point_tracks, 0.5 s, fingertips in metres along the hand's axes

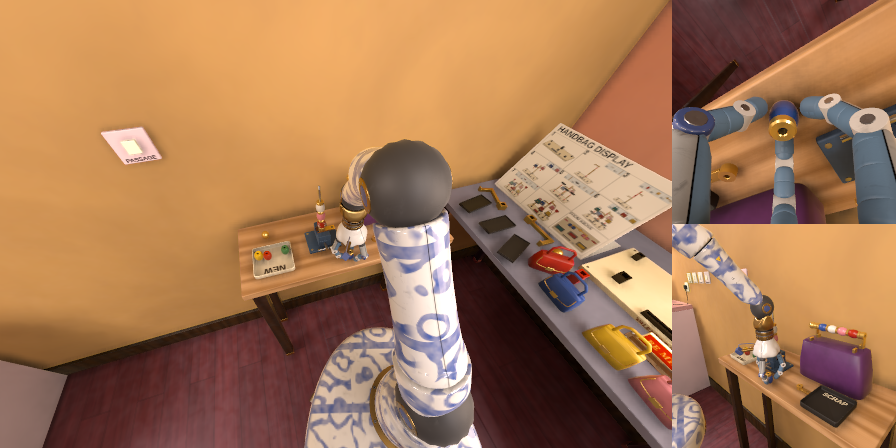R 45 93 781, -1 65 76, -73 -52 44, 33, tips 0 -25 146, 22 12 146, -20 12 146. Camera 674, 0 -66 -76
0: (351.1, 228.5, 0.690)
1: (355.2, 256.9, 0.770)
2: (342.9, 247.5, 0.793)
3 thumb: (0.000, -0.025, 0.146)
4 index: (0.022, 0.012, 0.146)
5 middle: (-0.020, 0.012, 0.146)

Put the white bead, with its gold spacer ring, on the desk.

0: (349.1, 203.8, 0.618)
1: (354.6, 238.4, 0.697)
2: (339.7, 227.9, 0.722)
3 thumb: (0.000, -0.026, 0.146)
4 index: (0.023, 0.013, 0.146)
5 middle: (-0.023, 0.013, 0.146)
